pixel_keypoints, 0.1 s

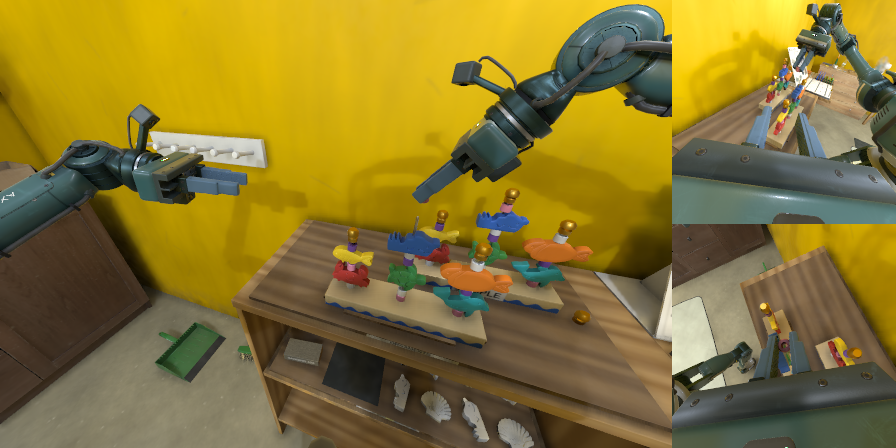R 139 -52 354, -53 51 68, 50 -45 74, 16. L -170 -69 380, 99 11 12, 4 52 -85, 34. Base. Camera 410, 0 -86 -52

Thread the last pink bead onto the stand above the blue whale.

R649369496572463501577453491 L324423500 B500500500
